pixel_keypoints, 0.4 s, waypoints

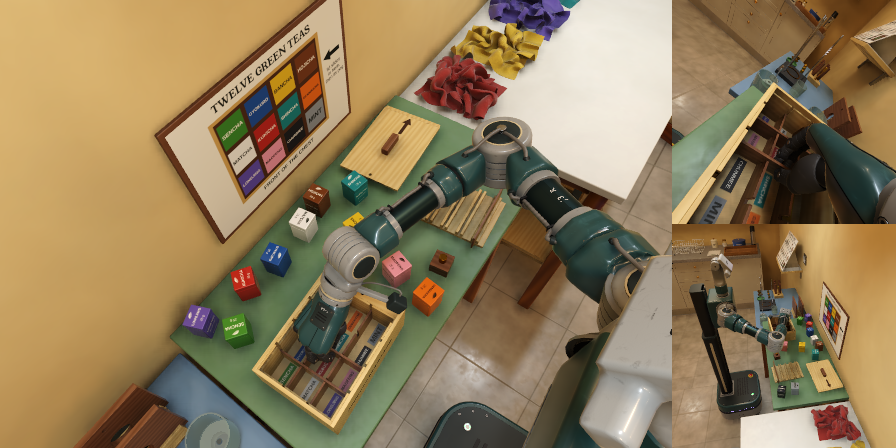R -11 232 850, 8 52 85, -59 71 -38, 0, tips 15 40 125, 24 55 126, 7 56 126, -10 42 61, -21 40 55. Base. Camera 887, -9 -52 -85

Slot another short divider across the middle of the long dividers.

R487653504495680502491689505t500506498i499497499m500498499r500500500l500500500 B500500500
